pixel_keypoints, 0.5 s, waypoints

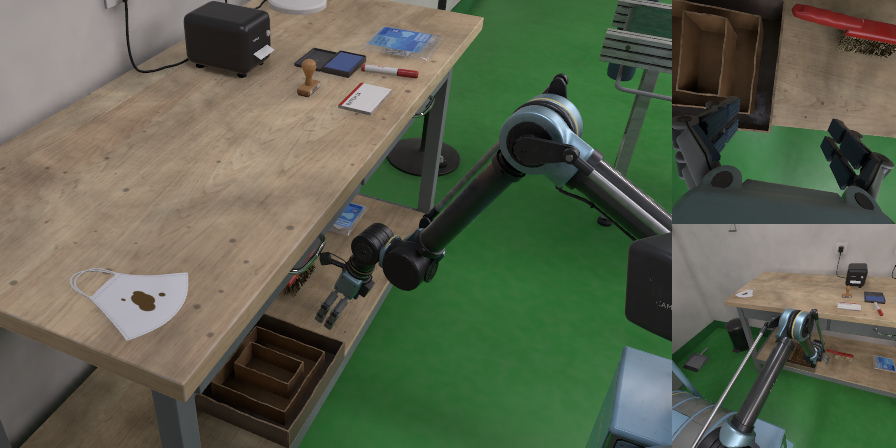R 2 209 1735, -32 65 69, 50 -50 71, 118. Camera 1345, 3 -80 -59

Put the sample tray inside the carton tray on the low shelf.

R536564501504632501534584502
